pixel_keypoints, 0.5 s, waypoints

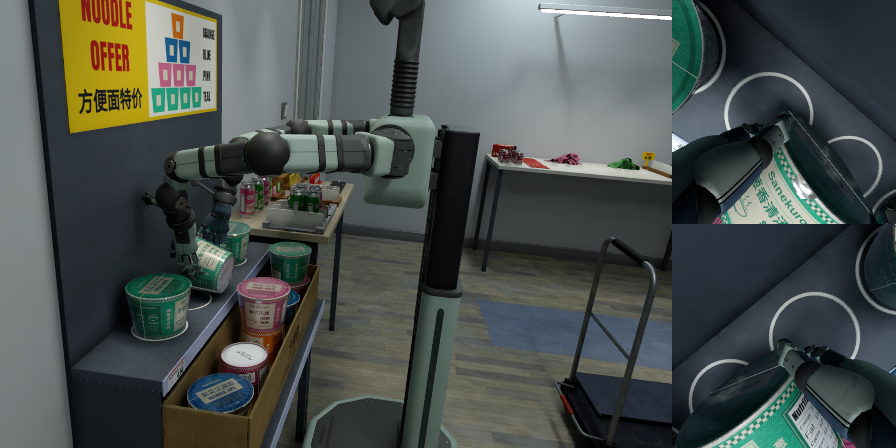R -347 47 1302, -20 70 -69, -8 69 72, 30, tips 53 77 71, 28 119 83, 5 122 93, -18 111 93. L -364 47 1250, 11 6 99, 7 -100 6, 32, tips 53 -77 71, 28 -116 86, 5 -126 89, -18 -115 88. Base. Camera 773, 7 -95 -29

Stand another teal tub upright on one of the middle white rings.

R386476497369514498370529493t498502499i500497503m500495504r500496503 L339520501360508500359534501t497498499i500503503m500503503r500505505 B500500500
